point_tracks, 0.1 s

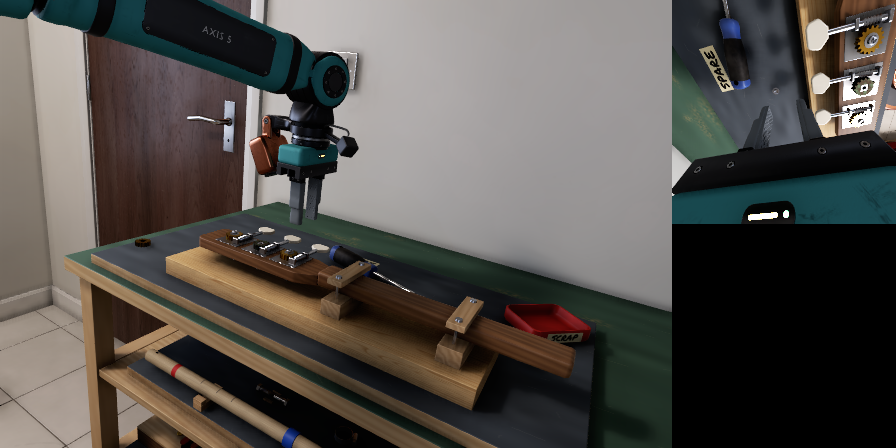R -55 -16 758, -11 95 30, -53 20 -83, 35. Camera 335, 11 -95 -30
0: (309.4, 144.3, 0.722)
1: (312.2, 210.8, 0.781)
2: (293.6, 216.7, 0.736)

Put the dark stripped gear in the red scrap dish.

0: (286.9, 128.0, 0.662)
1: (292.3, 201.2, 0.721)
2: (269.8, 207.3, 0.674)
